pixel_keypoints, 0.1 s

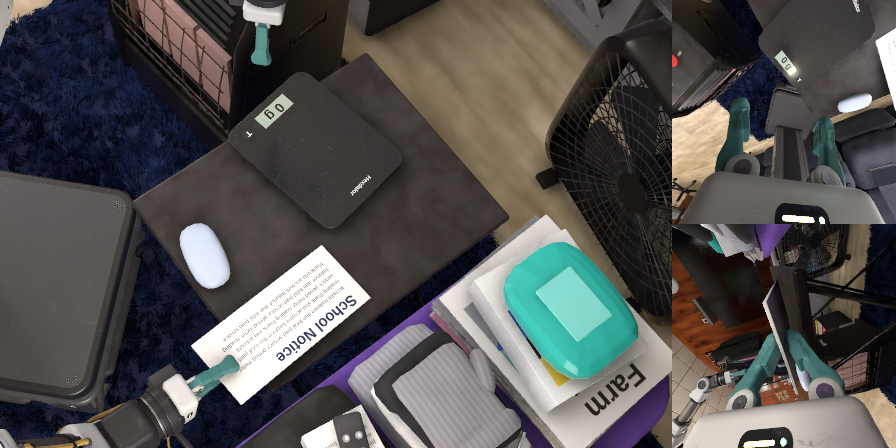R -145 193 1257, 77 -48 42, -20 45 87, 2. L -89 -253 1214, -7 36 93, -15 92 -37, 72. Camera 1929, 7 -36 -93

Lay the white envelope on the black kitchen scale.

R319763484395680483395687480 L431132500425252500437163500
